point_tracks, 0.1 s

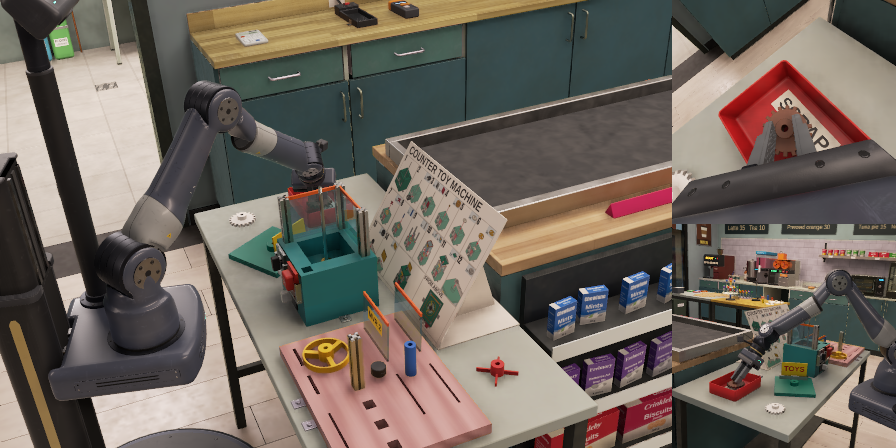R -47 -80 2114, 10 35 93, 99 -3 -10, 25. Base. Camera 1805, -7 -87 -50
0: (311.8, 175.3, 2.002)
1: (309.4, 193.7, 2.116)
2: (325.9, 193.1, 2.112)
base: (0.000, 0.000, 0.000)

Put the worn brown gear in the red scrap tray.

0: (312.5, 180.8, 2.009)
1: (314.6, 198.6, 2.122)
2: (322.0, 198.4, 2.120)
